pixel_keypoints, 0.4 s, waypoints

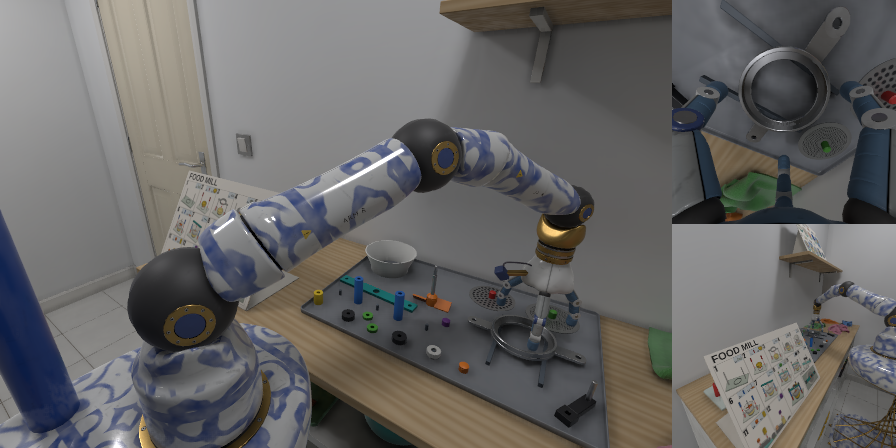R 410 199 672, 2 92 40, 51 -35 78, 134, tips 0 -75 146, 65 38 147, -65 37 147. Base. Camera 504, 0 -92 -38

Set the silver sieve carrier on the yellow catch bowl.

R698585525681689528690631512t500505501i496498501m503499501
